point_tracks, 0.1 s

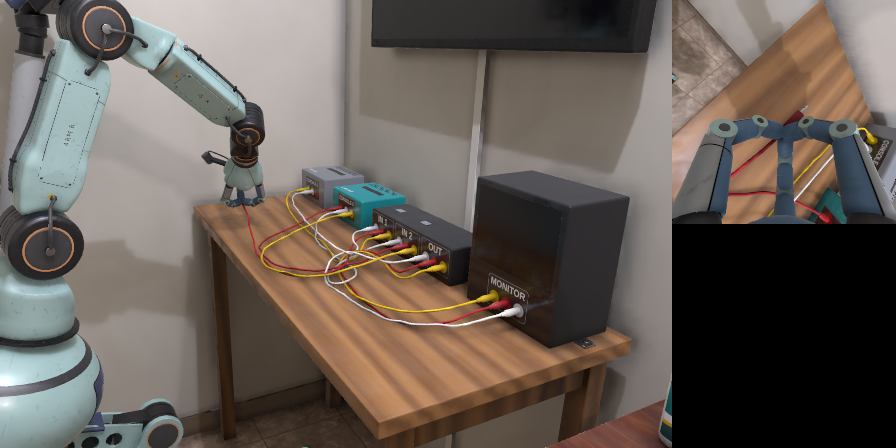R -234 -53 1358, -18 62 76, 71 -45 54, 1, tips 0 -9 133, 6 3 130, -8 6 133. Base. Camera 436, 1 -95 -31
0: (242.9, 167.5, 1.267)
1: (236.9, 203.5, 1.352)
2: (243.6, 199.9, 1.364)
3: (0.000, -0.009, 0.133)
4: (0.006, 0.003, 0.130)
5: (-0.008, 0.006, 0.133)
base: (0.000, 0.000, 0.000)

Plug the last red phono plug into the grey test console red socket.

0: (246.8, 158.3, 1.275)
1: (243.7, 193.7, 1.365)
2: (251.0, 191.0, 1.373)
3: (0.000, 0.001, 0.126)
4: (-0.003, -0.002, 0.123)
5: (0.005, -0.003, 0.121)
